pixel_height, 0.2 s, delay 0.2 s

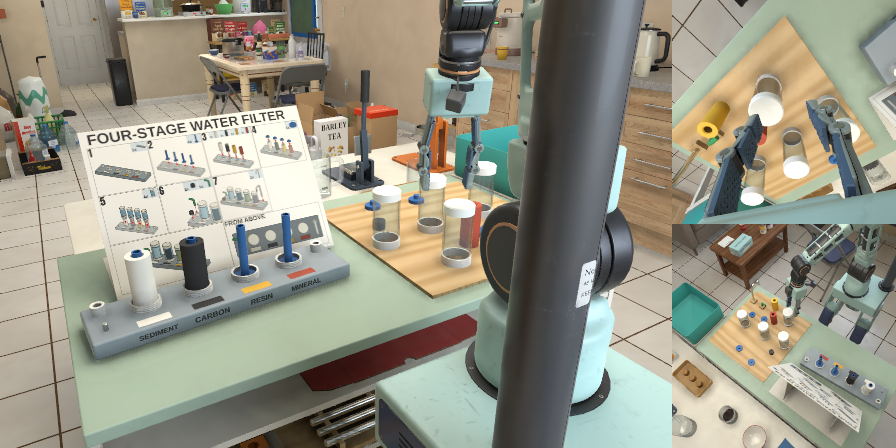R 185 301 899, -1 98 17, -100 -1 -5, 62. Base. Camera 483, -1 39 92, 100 2 0

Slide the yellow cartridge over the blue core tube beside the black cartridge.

R497179164498523499500
